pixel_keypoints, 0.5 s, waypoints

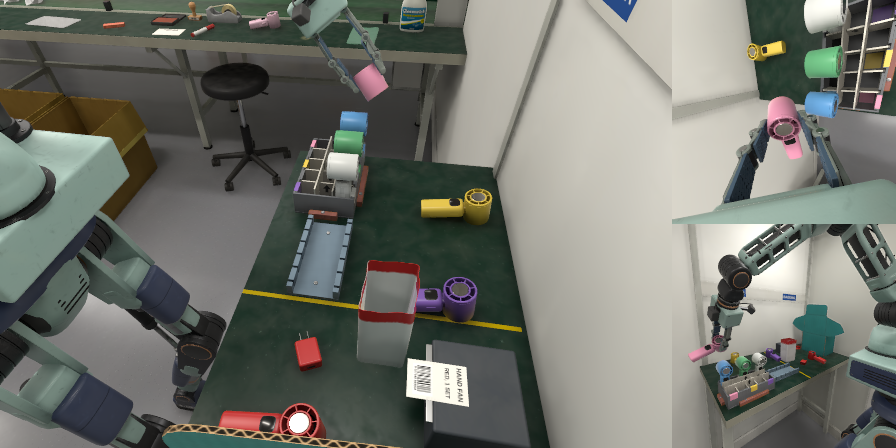R 58 -306 781, 60 61 51, -80 47 38, 49. Base. Camera 1362, -1 -71 -71

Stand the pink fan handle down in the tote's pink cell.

R439212563495250555484283499 B500500500
